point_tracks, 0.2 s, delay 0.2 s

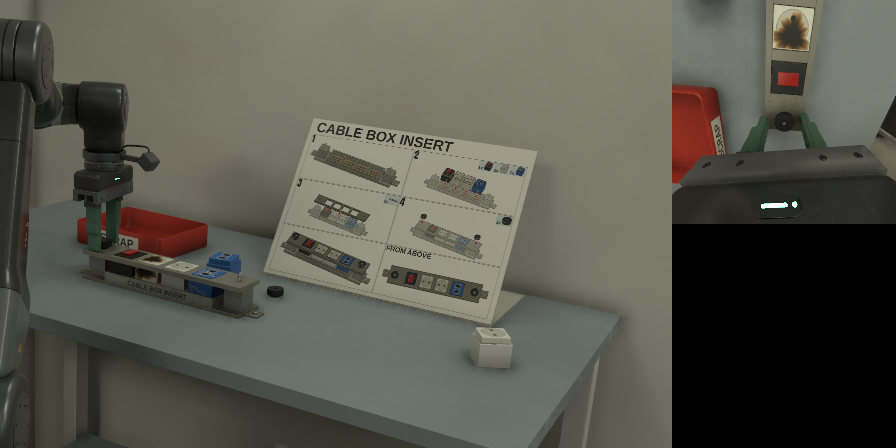R -389 25 1564, -7 97 24, -30 21 -93, 45. Base. Camera 1352, 8 -97 -24
0: (103.3, 167.7, 1.535)
1: (112.7, 233.8, 1.594)
2: (91.8, 242.7, 1.534)
base: (0.000, 0.000, 0.000)

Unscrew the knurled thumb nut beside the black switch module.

0: (103.1, 167.6, 1.533)
1: (106.1, 236.3, 1.575)
2: (98.1, 239.8, 1.552)
